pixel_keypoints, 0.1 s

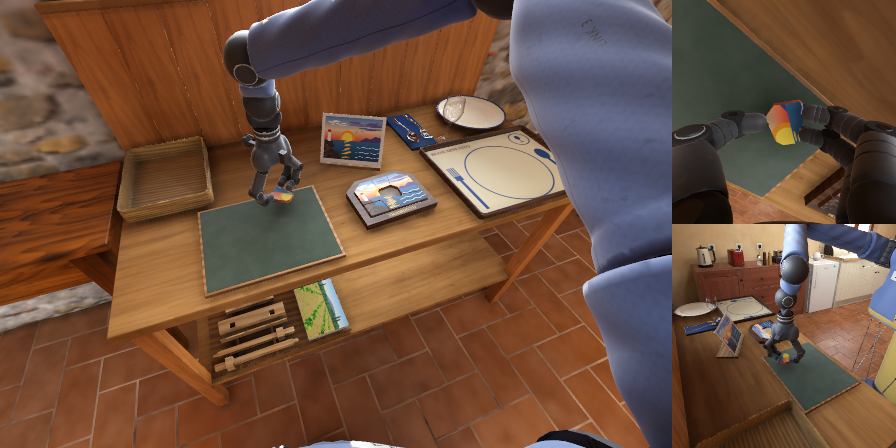R -158 -83 837, 0 66 75, 57 -61 55, 40, tips 0 -32 159, 15 30 160, -15 30 160. Camera 626, 0 -66 -75

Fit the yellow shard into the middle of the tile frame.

R455393501452453510467444491t500507497i500494498m500494498
